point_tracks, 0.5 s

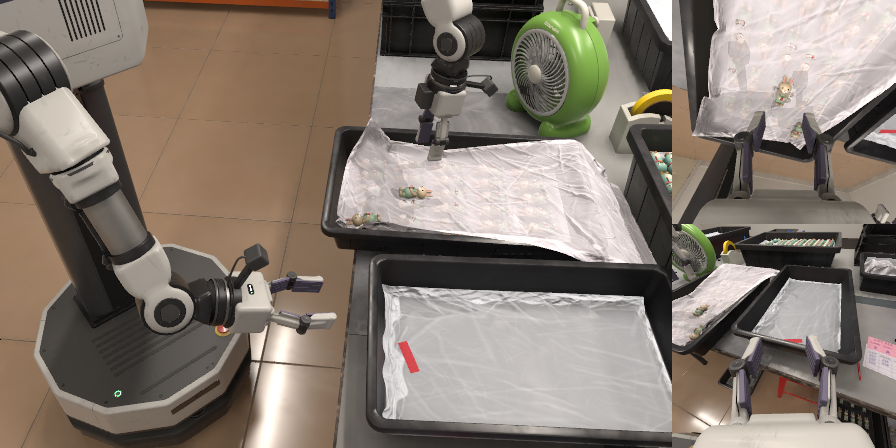R -24 113 901, 90 5 43, 28 68 -68, 56. L 178 -151 1191, -13 73 67, 28 67 -68, 48. Camera 890, 0 -71 -71
0: (237.7, 301.1, 0.850)
1: (311.6, 281.6, 0.927)
2: (325.4, 321.8, 0.875)
10: (443.5, 88.6, 1.110)
11: (435.1, 154.4, 1.168)
12: (421.7, 133.5, 1.214)

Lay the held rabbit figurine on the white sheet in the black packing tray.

0: (237.9, 301.3, 0.850)
1: (311.8, 281.8, 0.927)
2: (325.6, 322.1, 0.876)
10: (445.1, 83.5, 1.102)
11: (436.3, 149.9, 1.160)
12: (422.7, 128.9, 1.206)
